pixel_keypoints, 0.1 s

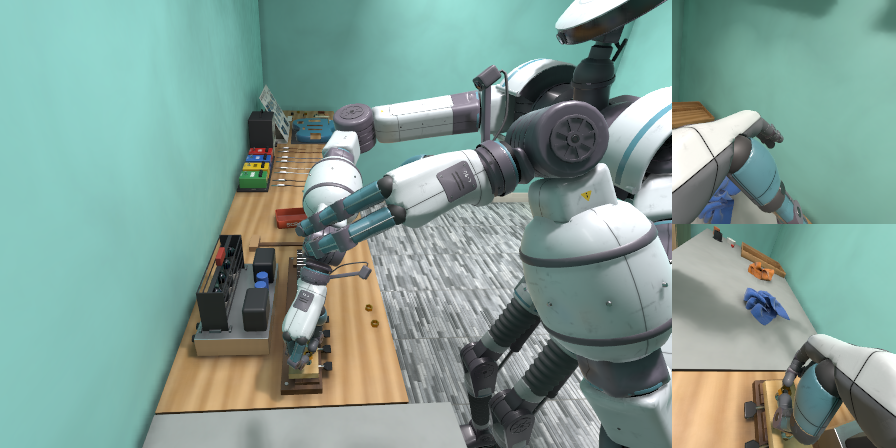R -65 291 848, -2 87 49, -49 42 -76, 5, tips 24 39 133, 27 73 136, 9 55 79. L 13 -14 496, -72 26 65, 56 -35 75, 119, tips 21 14 152, 30 -130 154, 6 -130 154. Base. Camera 738, 3 -87 -49

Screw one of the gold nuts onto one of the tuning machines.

R468638505472695501468703507t501506498i501494497m500500500 L591436500 B500500500
